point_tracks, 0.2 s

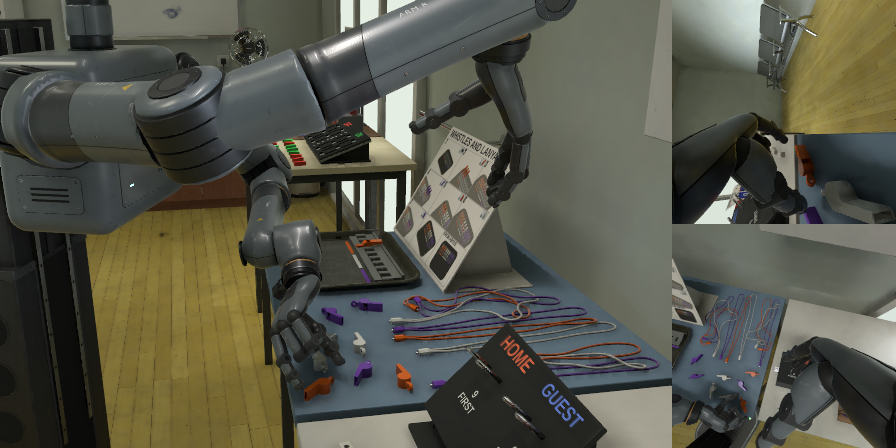R 147 -83 838, -56 61 56, 80 57 18, 96, tips 17 -13 122, 29 106 123, 6 107 125, -18 107 121. L -26 213 1045, 54 81 -22, 55 -14 82, 52, tips 16 0 124, 28 -93 125, 6 -44 75, -13 -40 66. Base. Camera 558, -1 -95 -30
0: (530.0, 81.2, 0.772)
1: (420.4, 124.9, 0.828)
2: (494.8, 182.1, 0.849)
3: (0.017, -0.013, 0.122)
4: (0.029, 0.106, 0.123)
5: (0.006, 0.107, 0.125)
6: (-0.018, 0.107, 0.121)
10: (275.8, 298.7, 1.072)
11: (331.1, 358.5, 1.075)
12: (303.5, 373.5, 1.016)
13: (0.016, 0.000, 0.124)
14: (0.028, -0.093, 0.125)
15: (0.006, -0.044, 0.075)
16: (-0.013, -0.040, 0.066)
base: (0.000, 0.000, 0.000)

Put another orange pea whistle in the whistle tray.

0: (529.9, 81.3, 0.772)
1: (420.3, 124.9, 0.828)
2: (494.7, 182.1, 0.849)
4: (0.029, 0.106, 0.124)
10: (276.6, 308.8, 1.076)
11: (331.9, 368.3, 1.079)
12: (304.6, 383.7, 1.019)
13: (0.017, 0.000, 0.124)
